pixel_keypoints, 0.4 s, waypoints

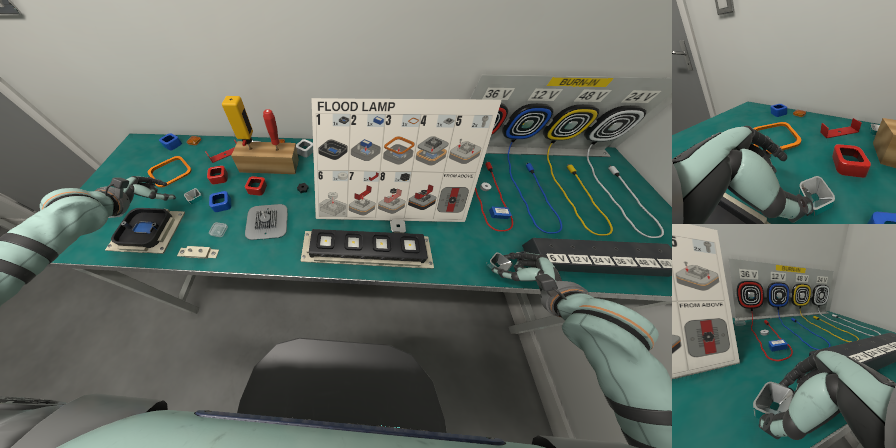R 384 91 514, -42 0 91, 76 -55 35, 22, tips 13 15 104, 13 63 105, 6 36 59. L -470 -94 620, 53 0 85, 66 62 -41, 34, tips 13 -8 105, 13 -71 106, 5 -37 63. Base. Camera 533, -1 -54 -84

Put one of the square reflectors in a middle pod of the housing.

R740546414658545429663532423t501514497i501487498m500500497 L270438501335457498327439503t500500500i500500500m500500500 B500500500
